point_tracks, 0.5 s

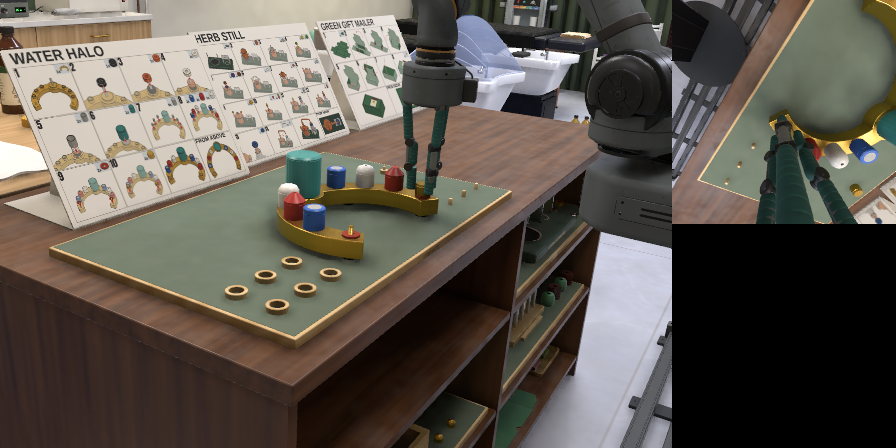R 149 -70 1216, -4 94 35, -70 22 -68, 27. Base. Camera 426, 4 -94 -35
0: (429.5, 111.5, 1.174)
1: (431.5, 179.2, 1.232)
2: (414.4, 184.1, 1.200)
base: (0.000, 0.000, 0.000)

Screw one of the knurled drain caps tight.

0: (429.4, 111.3, 1.174)
1: (434.0, 178.3, 1.237)
2: (411.6, 184.8, 1.194)
